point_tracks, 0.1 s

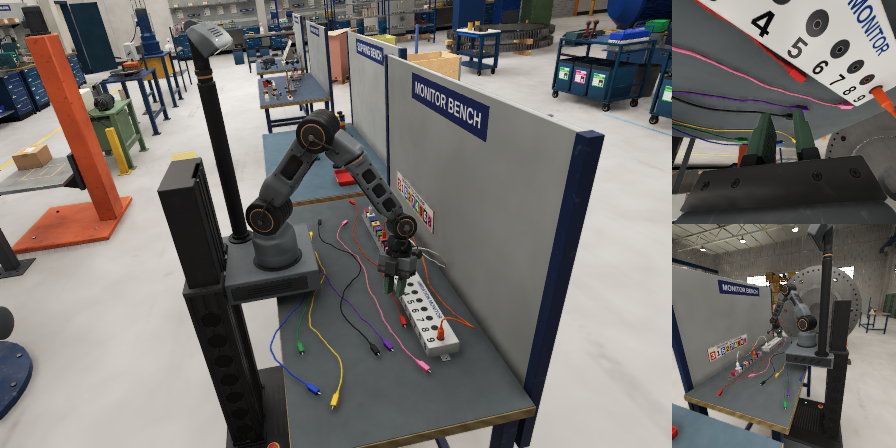R 166 188 1169, -8 98 17, 84 16 -52, 24. Base. Camera 853, -8 -87 -49
0: (397.9, 248.2, 1.148)
1: (386.6, 287.5, 1.180)
2: (400.6, 291.2, 1.157)
base: (0.000, 0.000, 0.000)

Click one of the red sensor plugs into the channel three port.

0: (399.1, 250.1, 1.132)
1: (387.4, 287.9, 1.176)
2: (400.5, 292.9, 1.149)
base: (0.000, 0.000, -0.001)
